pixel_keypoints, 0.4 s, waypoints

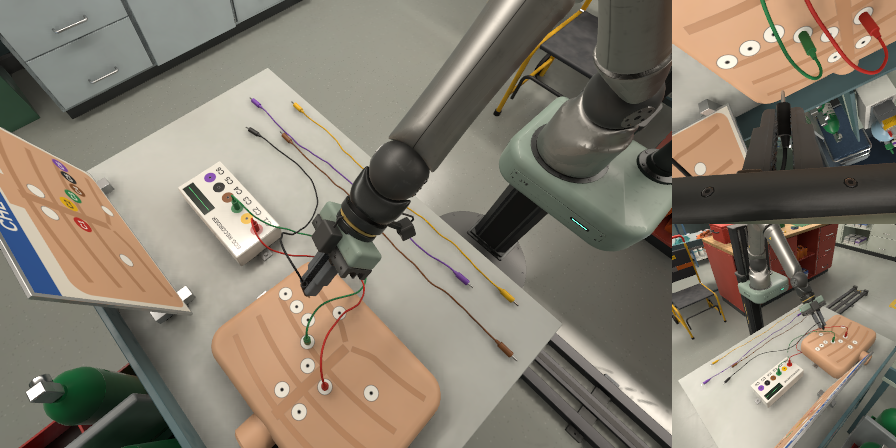R -38 92 580, -54 72 43, 39 67 -63, 11. Camera 741, 2 -45 -89

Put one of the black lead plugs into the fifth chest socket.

R509540561461594556466609576
